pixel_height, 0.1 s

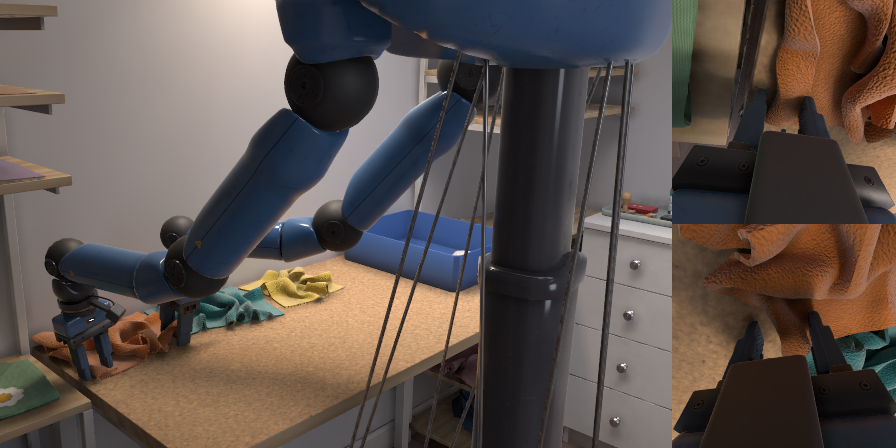R -328 595 1338, -11 99 11, -70 -16 70, 51. L -444 598 1186, 9 99 13, 60 -16 79, 37. Base. Camera 615, 0 26 97, 100 -1 0

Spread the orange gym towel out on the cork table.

R174332020500500500488 L094366017502501499492 B500500500
